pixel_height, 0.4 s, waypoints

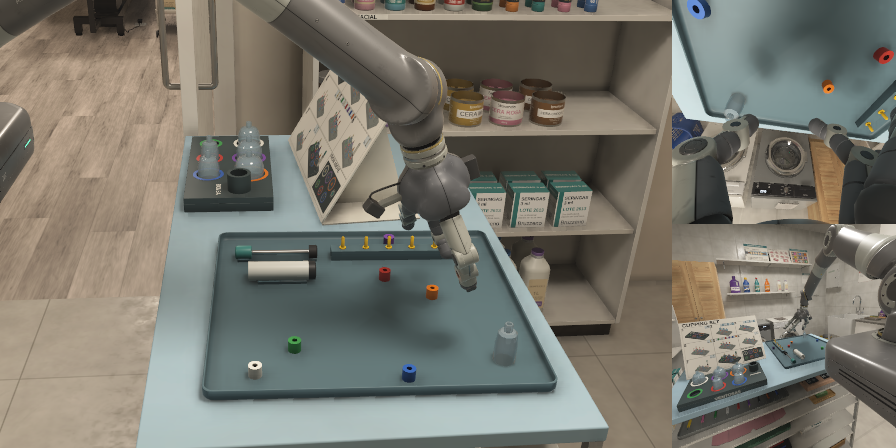R 191 586 1019, 33 94 8, -23 0 97, 64, tips 0 -44 176, 30 124 157, 0 42 178, -30 124 157. Base. Camera 703, 1 46 89, 100 -3 0

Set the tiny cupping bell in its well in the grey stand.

R509303100503506493501t500500500i500500500m500500500r500500500 B500500500
